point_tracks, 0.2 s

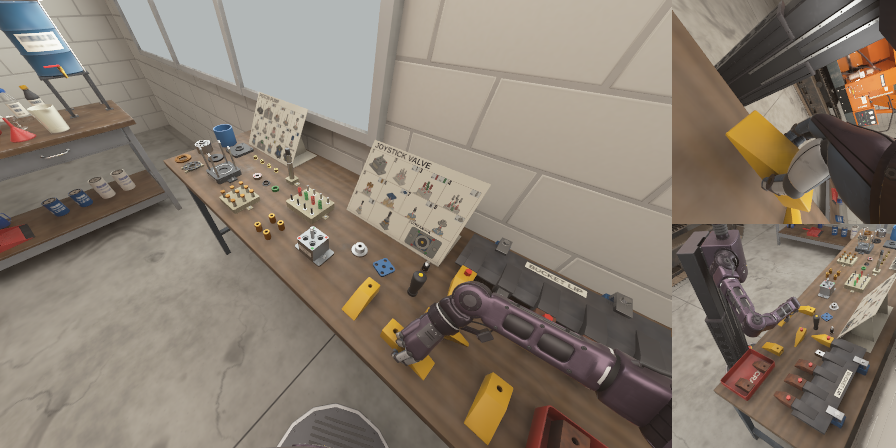R 162 288 528, -24 49 84, -70 51 -50, 38, tips 15 12 105, 19 63 106, 4 62 106, -8 34 49, -18 34 44. Base. Camera 650, 0 -70 -71
0: (435.1, 343.3, 0.428)
1: (410.3, 335.8, 0.543)
2: (396.9, 355.1, 0.514)
3: (0.015, 0.012, 0.105)
4: (0.019, 0.063, 0.106)
5: (0.004, 0.062, 0.106)
6: (-0.008, 0.034, 0.049)
7: (-0.018, 0.034, 0.044)
base: (0.000, 0.000, 0.000)

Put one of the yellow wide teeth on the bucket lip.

0: (448.7, 333.2, 0.391)
1: (419.3, 330.0, 0.502)
2: (407.5, 343.8, 0.483)
3: (0.018, 0.056, 0.087)
4: (0.018, 0.039, 0.098)
5: (0.004, 0.040, 0.096)
6: (-0.008, 0.035, 0.048)
7: (-0.018, 0.034, 0.043)
